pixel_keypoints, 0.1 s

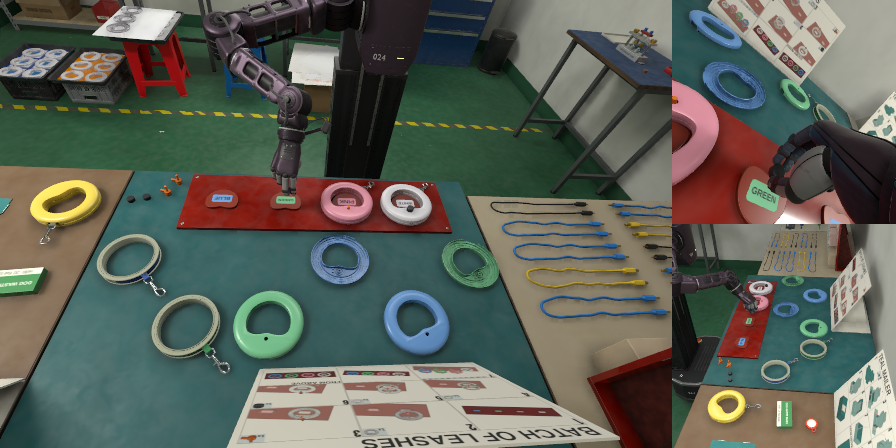R -111 -92 804, -10 62 78, -13 76 -63, 12, tips 13 27 104, 20 51 105, 5 51 105, -8 34 50, -18 34 45. Base. Camera 648, 10 -63 -77

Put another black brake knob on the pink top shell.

R479394498477446494476454503t500505499i499498500m500498499r500500500l500500500
